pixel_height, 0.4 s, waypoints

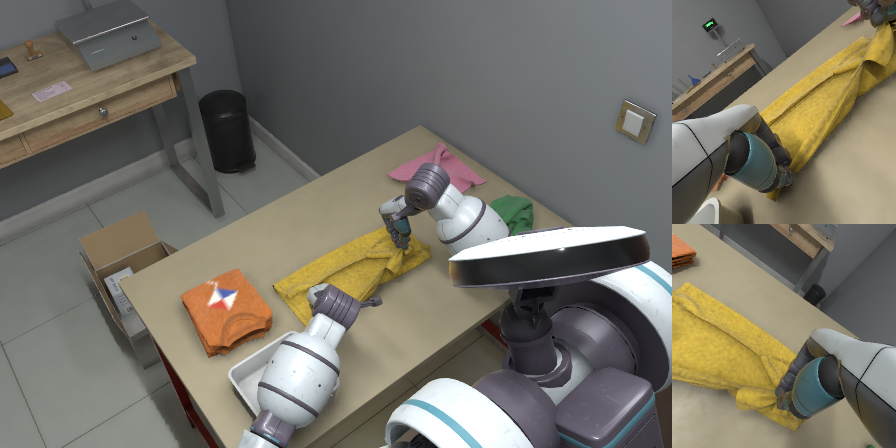R 107 1197 1136, 12 98 -13, -54 18 82, 0, tips 18 48 153, 27 60 154, 6 61 155. L -88 1285 948, -1 100 5, 42 5 -90, 0, tips 21 -46 155, 30 -65 155, 6 -62 155. Base. Camera 1307, -4 70 71, 100 5 0

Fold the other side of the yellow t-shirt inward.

R399241109500500500501t506528489i502484492m500491495 L326319030497499498500t504467487i499520491m501511495
